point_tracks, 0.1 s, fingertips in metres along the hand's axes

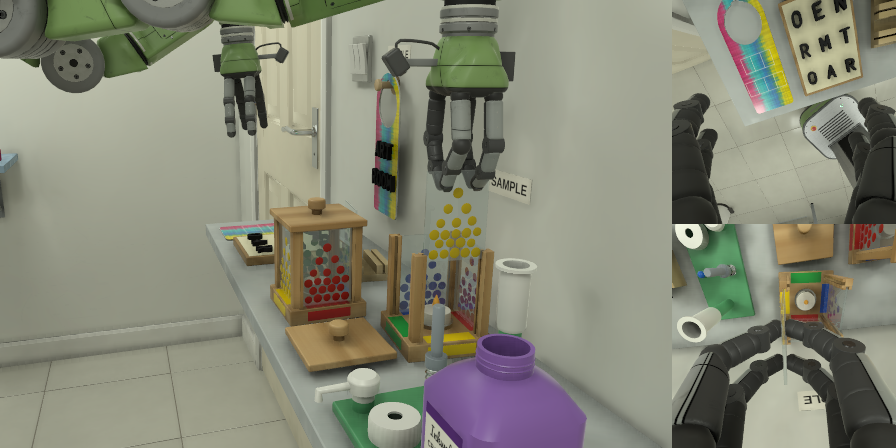R 137 -51 676, -1 97 24, -22 -24 95, 0, tips 18 -7 146, 18 7 146, -18 7 146, -18 -6 146. L -166 -186 1157, 9 97 24, -3 24 -97, 126, tips 18 74 147, 18 -74 147, -18 -74 147, -18 74 147. Camera 333, 1 -97 -25
0: (465.2, 64.0, 0.647)
1: (462.7, 177.9, 0.666)
2: (455.2, 174.9, 0.685)
3 thumb: (0.018, -0.007, 0.146)
4 index: (0.018, 0.007, 0.146)
5 middle: (-0.018, 0.007, 0.146)
6 ring: (-0.018, -0.006, 0.146)
10: (239.2, 59.3, 1.129)
11: (240.5, 128.1, 1.086)
12: (253.5, 121.7, 1.228)
13 thumb: (0.018, 0.074, 0.147)
14 index: (0.018, -0.074, 0.147)
15 middle: (-0.018, -0.074, 0.147)
16 ring: (-0.018, 0.074, 0.147)

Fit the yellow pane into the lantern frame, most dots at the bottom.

0: (463.3, 84.7, 0.652)
1: (460.8, 197.0, 0.672)
2: (453.5, 193.5, 0.691)
3 thumb: (0.018, 0.009, 0.138)
4 index: (0.018, -0.017, 0.134)
5 middle: (-0.018, -0.015, 0.133)
6 ring: (-0.018, 0.018, 0.133)
